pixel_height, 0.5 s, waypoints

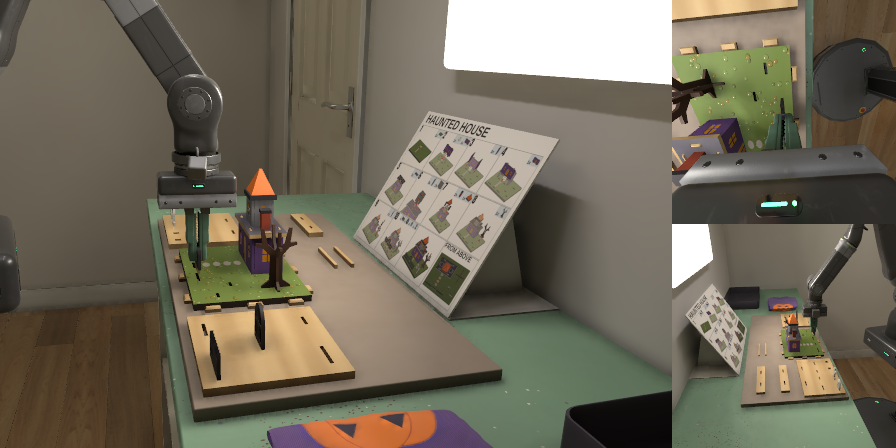R -198 295 901, 0 100 -1, -95 -1 -31, 3. Base. Camera 366, 1 26 97, 100 -4 0

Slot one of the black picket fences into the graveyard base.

R196254062500500500497 B500500500
